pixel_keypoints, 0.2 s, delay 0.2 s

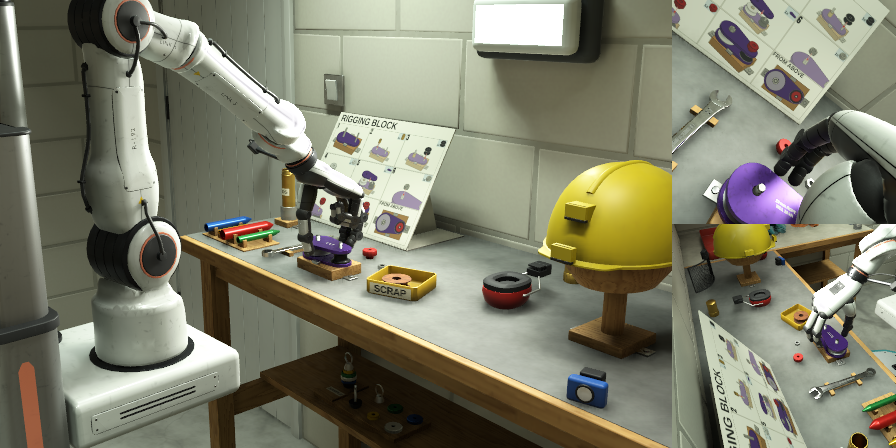R -16 39 1661, 0 97 25, 79 -16 59, 76, tips 22 18 177, 34 115 178, 9 114 178, -14 58 85, -31 57 77. Base. Camera 533, -1 -96 -26

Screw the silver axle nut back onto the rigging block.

R491440500472529499510516501t499500500i499501500m500500500r500500505l501499507 B500500500
